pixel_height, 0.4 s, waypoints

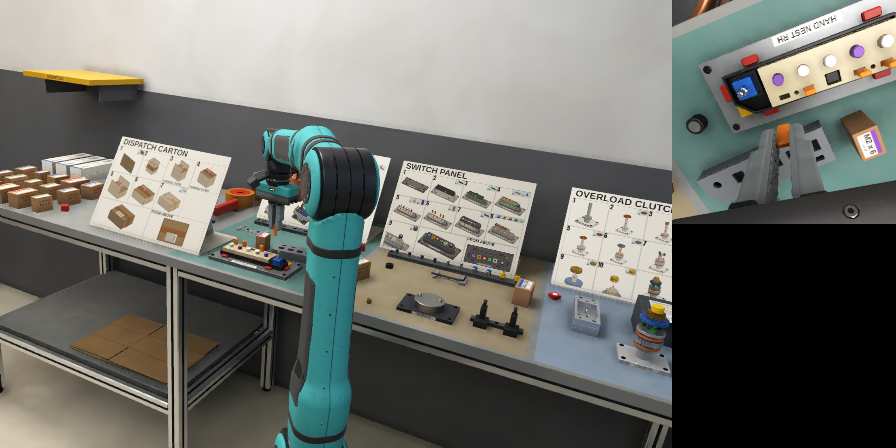R -124 483 1386, 1 100 0, -86 1 52, 11. Base. Camera 601, 3 32 95, 100 -9 0

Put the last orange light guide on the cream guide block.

R270240072499486501489
